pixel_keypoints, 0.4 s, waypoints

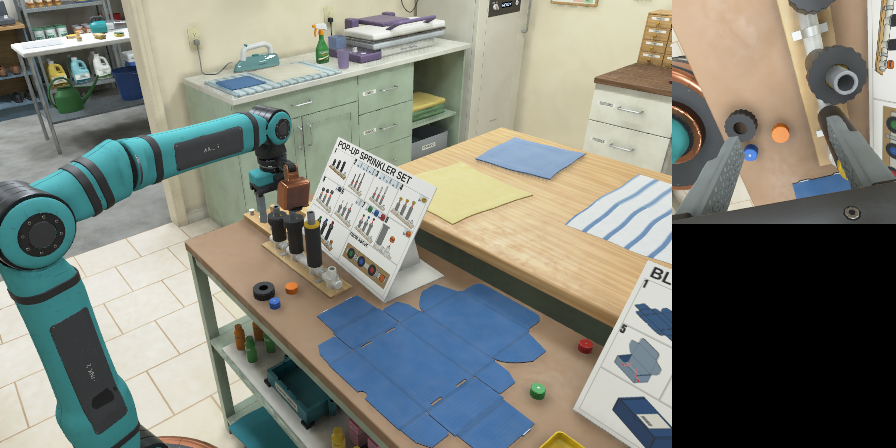R -143 -28 1303, 4 87 49, 82 -31 48, 70. Base. Camera 793, -4 -87 -49

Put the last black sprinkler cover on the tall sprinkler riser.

R420475477419556465433526490 B500500500
